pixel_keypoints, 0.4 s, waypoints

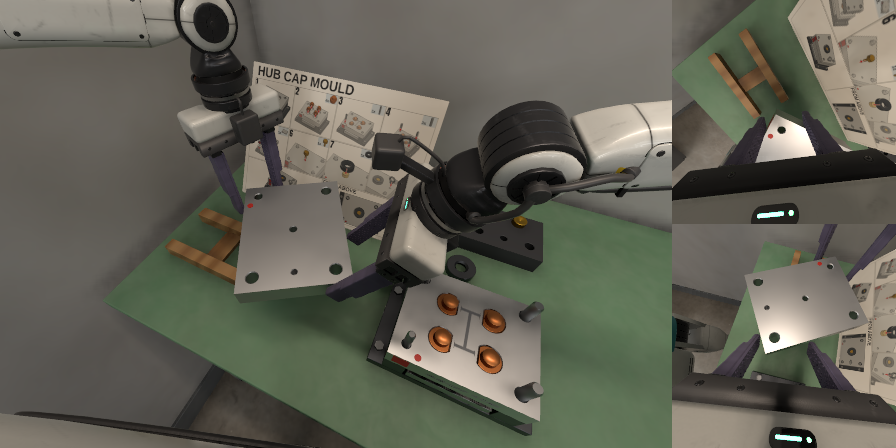R 17 56 418, -50 42 76, 31 -73 61, 88. L -136 -52 508, 4 67 74, 74 -52 43, 68. Base. Head 7 50. Camera 527, 0 -64 -77

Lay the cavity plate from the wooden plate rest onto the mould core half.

R676485520609609474585516468 L465427306495491358472553323 B500500500 E499500
